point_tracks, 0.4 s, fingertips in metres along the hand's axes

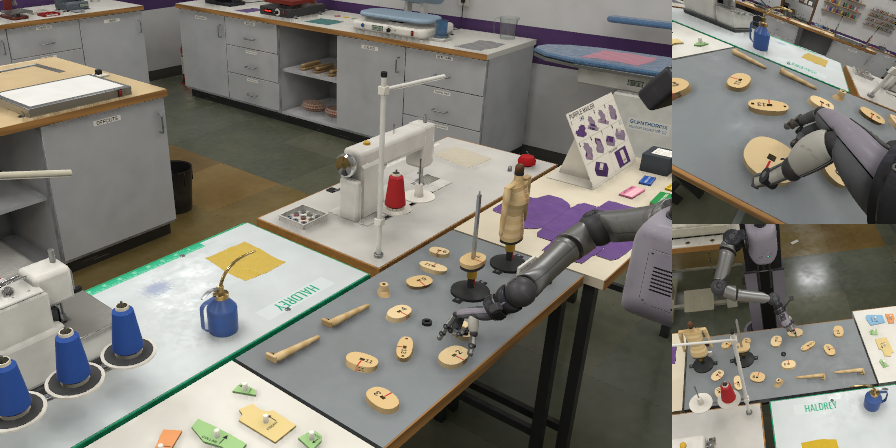R 285 286 1697, -38 93 4, -71 -31 64, 52, tips 12 -5 104, 12 83 106, 5 36 62, -8 34 55. Base. Camera 1795, 0 -90 -43
0: (473.4, 296.4, 1.693)
1: (466.6, 349.0, 1.675)
2: (442.2, 336.4, 1.720)
3 thumb: (0.012, -0.005, 0.104)
4 index: (0.012, 0.083, 0.106)
5 middle: (0.005, 0.036, 0.062)
6 ring: (-0.008, 0.034, 0.055)
base: (0.000, 0.000, 0.000)

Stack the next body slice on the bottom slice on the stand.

0: (473.3, 305.8, 1.706)
1: (465.0, 357.3, 1.689)
2: (443.4, 346.1, 1.730)
3 thumb: (0.012, 0.002, 0.105)
4 index: (0.012, 0.078, 0.106)
6 ring: (-0.008, 0.034, 0.054)
